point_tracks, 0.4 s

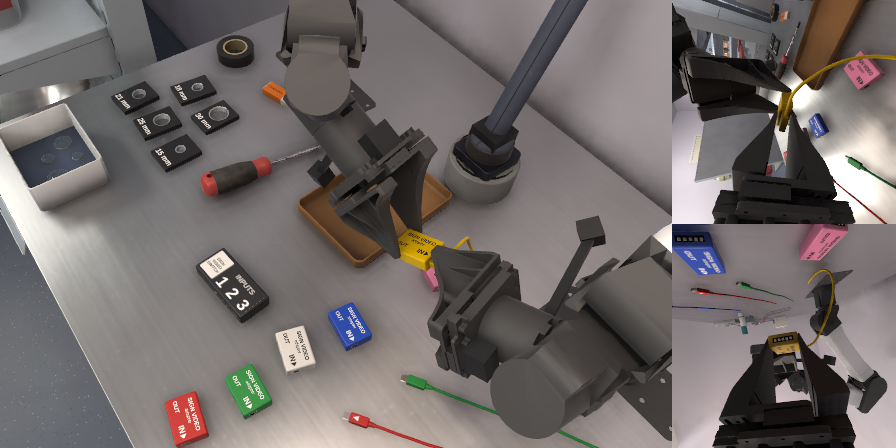R 73 17 650, 63 78 5, 68 -58 44, 34. L 112 37 617, -69 -31 66, 26 74 62, 18. Camera 656, 4 -59 -81
0: (332.9, 152.4, 0.644)
1: (385.7, 253.4, 0.638)
2: (417.1, 224.0, 0.662)
10: (550.2, 304.7, 0.538)
11: (445.6, 271.6, 0.629)
12: (440.2, 245.8, 0.605)

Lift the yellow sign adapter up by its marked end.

0: (333.1, 152.3, 0.644)
1: (388.8, 250.5, 0.640)
2: (414.4, 226.7, 0.660)
10: (550.2, 305.0, 0.538)
11: (445.6, 271.9, 0.629)
12: (440.2, 246.0, 0.605)
